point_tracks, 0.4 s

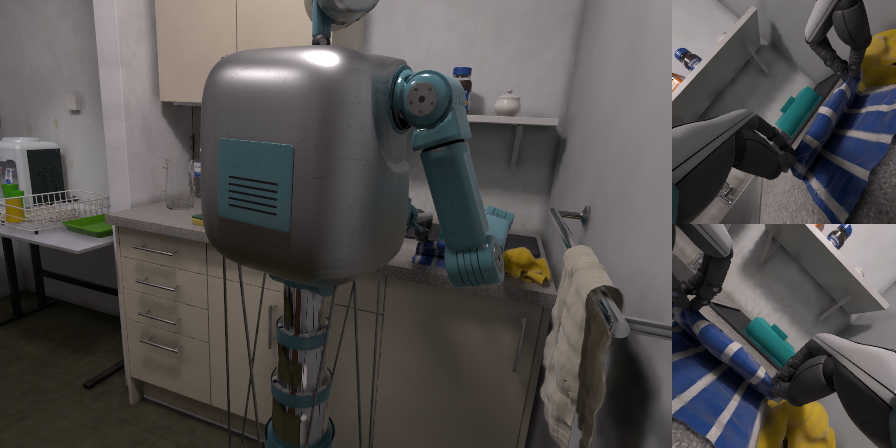R 427 65 1208, 11 73 67, 29 -67 68, 0, tips 14 38 124, 21 47 125, 4 48 125. L 265 45 1260, 15 74 66, -59 60 -53, 0, tips 18 -46 122, 21 -58 126, 3 -45 121. Base. Camera 706, 5 -97 -25
0: (485.9, 214.7, 1.127)
1: (480.1, 247.6, 1.201)
2: (480.4, 242.8, 1.214)
3: (0.014, 0.038, 0.124)
4: (0.021, 0.047, 0.125)
5: (0.004, 0.048, 0.125)
10: (420.8, 207.8, 1.181)
11: (419.7, 239.6, 1.255)
12: (422.8, 235.6, 1.266)
13: (0.018, -0.046, 0.122)
14: (0.021, -0.058, 0.126)
15: (0.003, -0.045, 0.121)
base: (0.000, 0.000, 0.000)

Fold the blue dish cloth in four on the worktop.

0: (484.6, 230.9, 1.109)
1: (478.7, 260.1, 1.192)
2: (479.2, 254.7, 1.204)
3: (0.022, 0.085, 0.095)
4: (0.016, 0.017, 0.105)
5: (0.006, 0.031, 0.115)
10: (417.5, 222.4, 1.163)
11: (417.5, 251.0, 1.246)
12: (420.7, 246.4, 1.255)
13: (0.022, -0.083, 0.096)
14: (0.018, -0.025, 0.107)
15: (0.005, -0.039, 0.117)
